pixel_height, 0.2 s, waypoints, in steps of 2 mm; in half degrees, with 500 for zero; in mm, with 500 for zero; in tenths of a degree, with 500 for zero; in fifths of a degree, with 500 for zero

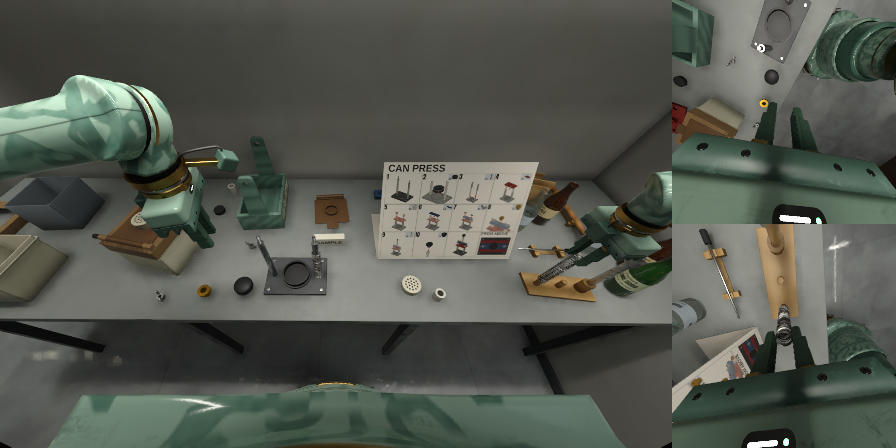R 588 484 285, 0 100 -1, -1 -1 -100, 22. L -232 335 241, 0 100 -1, 23 -1 -97, 21. Base. Head 0 52. Camera 1431, 0 78 62, 100 0 0

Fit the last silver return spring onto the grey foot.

R586249487500500500478 L204231552 B500500500
